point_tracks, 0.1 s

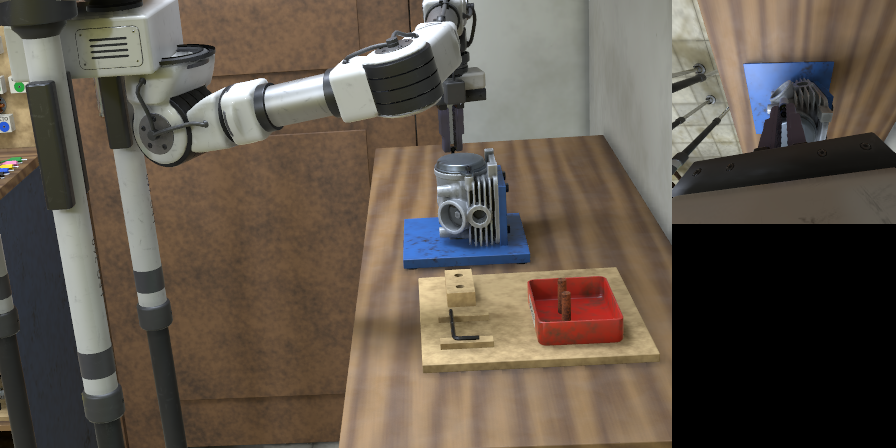R 194 -134 1867, 8 94 33, 99 -12 11, 9. Base. Camera 657, -8 -94 -32
0: (447.7, 71.8, 1.827)
1: (442.7, 143.7, 1.865)
2: (459.6, 141.8, 1.868)
base: (0.000, 0.000, 0.000)

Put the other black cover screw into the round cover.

0: (447.9, 74.2, 1.829)
1: (443.4, 146.0, 1.867)
2: (459.1, 144.2, 1.869)
